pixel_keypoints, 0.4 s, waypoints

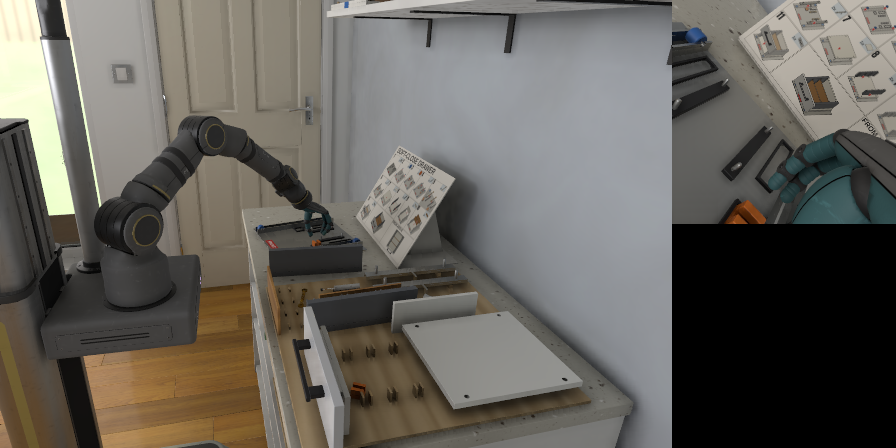R -58 25 1467, -1 93 38, 90 -15 40, 28, tips 13 19 104, 20 60 105, 5 59 105. Base. Camera 627, 2 -93 -37

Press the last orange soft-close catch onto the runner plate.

R481440482472499480489494484t500497500i500503500m500504500
